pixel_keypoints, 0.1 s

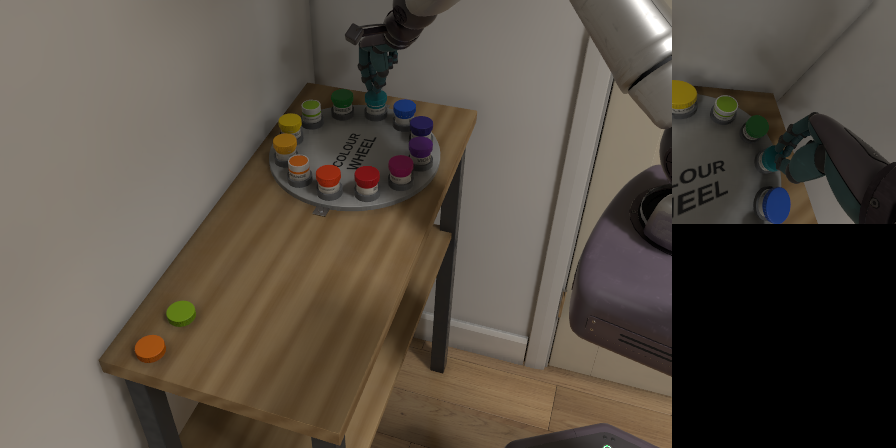R 75 -263 1453, 4 75 66, -44 -58 68, 1, tips 16 41 122, 23 57 124, 6 58 123, -10 40 65, -21 39 59. Base. Camera 848, -4 -75 -66

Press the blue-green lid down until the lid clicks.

R538208501542299500536289502t500498501i500501501m500500501r500500502l500500502
